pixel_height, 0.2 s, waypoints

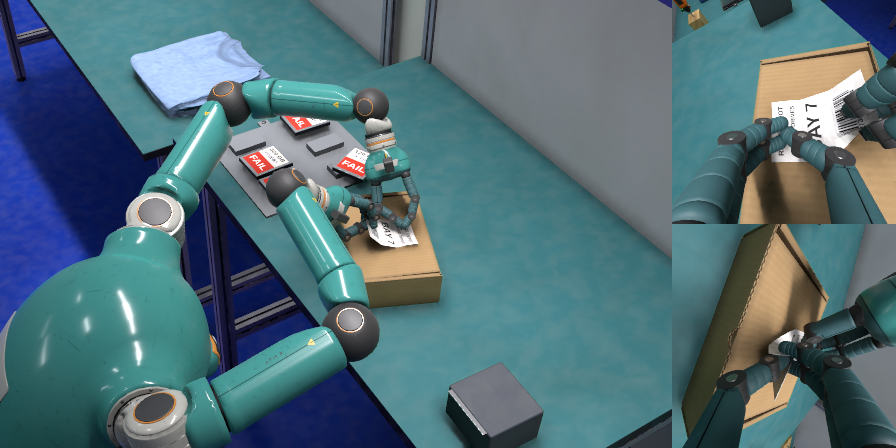R 79 1222 1337, 63 68 37, 50 -72 48, 0, tips 0 -1 144, 12 2 144, -12 6 145. L 152 1236 1361, 28 75 -60, -96 26 -12, 0, tips 0 5 144, 12 -3 146, -12 -4 145. Base. Camera 1327, 1 67 74, 100 -2 0

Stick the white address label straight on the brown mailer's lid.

R365223104501500500500t500512494i500489495m500485493 L401223084500500501500t500500499i500502499m500500500 B500500500
